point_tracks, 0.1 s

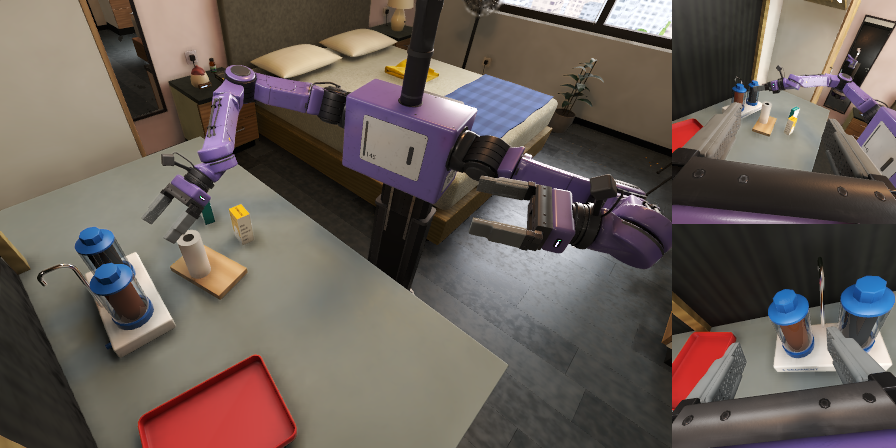R -405 7 805, -57 80 -19, -75 -42 51, 94. L 236 -31 562, -93 -23 29, 37 -69 62, 94. Base. Camera 834, 4 -72 -69
0: (193.3, 185.4, 0.827)
1: (172.3, 236.7, 0.776)
2: (147.8, 215.7, 0.834)
10: (564.9, 221.1, 0.527)
11: (485.0, 182.0, 0.597)
12: (477.4, 228.6, 0.526)
base: (0.000, 0.000, 0.000)

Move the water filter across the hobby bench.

0: (185.5, 210.9, 0.824)
1: (160.4, 263.7, 0.780)
2: (140.0, 237.1, 0.840)
10: (564.9, 221.0, 0.527)
11: (485.1, 181.9, 0.597)
12: (477.4, 228.4, 0.526)
